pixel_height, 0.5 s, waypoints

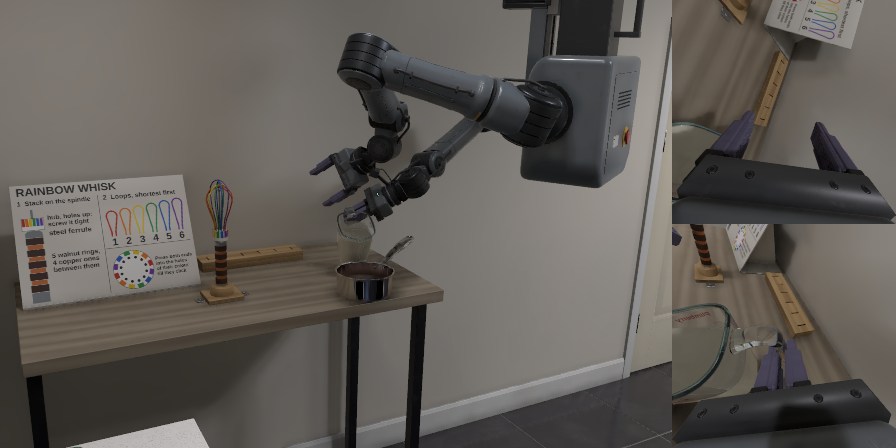R 42 476 1807, -85 52 7, -17 -42 89, 11. L -28 364 1694, -72 57 39, -40 -80 45, 80. Base. Camera 617, 0 26 96, 100 -2 0

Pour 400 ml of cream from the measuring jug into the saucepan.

R347215150509500502489 L321186254500500500500
